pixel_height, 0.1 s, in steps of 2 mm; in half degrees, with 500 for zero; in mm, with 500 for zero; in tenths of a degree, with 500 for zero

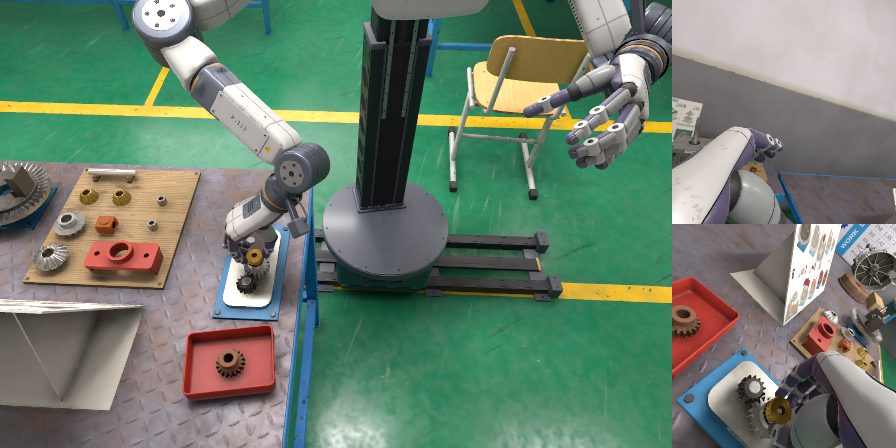R -151 711 494, 1 100 -1, -99 0 -16, 23, tips 13 27 124, 21 67 125, 3 65 125, -12 60 121, -27 62 109. L 267 362 447, -87 44 -23, -6 36 93, 96, tips 15 12 123, 21 -106 124, 4 -106 125, -13 -107 122, -28 -104 102. Base. Camera 1547, 0 78 63, 100 0 0

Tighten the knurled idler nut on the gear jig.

R254254418502562500485t505527490i499482494m501492497r500500500 L552124592 B500500500
